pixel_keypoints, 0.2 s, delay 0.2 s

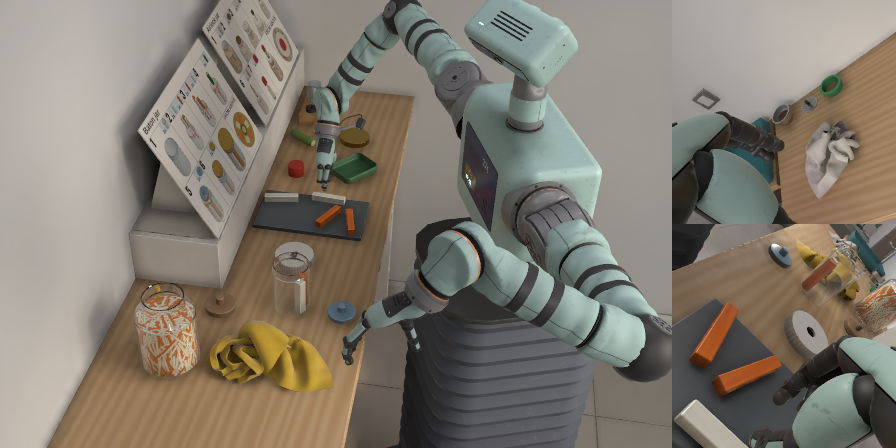R -24 -102 2258, -1 79 62, -24 60 -77, 14, tips 13 21 105, 13 58 106, 5 37 62. L 67 182 1314, -2 79 61, 98 -9 15, 81, tips 13 10 103, 18 -89 104, 3 -90 105. Base. Camera 1383, 2 -79 -61

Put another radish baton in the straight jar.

R492378501t501500500i500500500m500500499 L549593500 B500500500
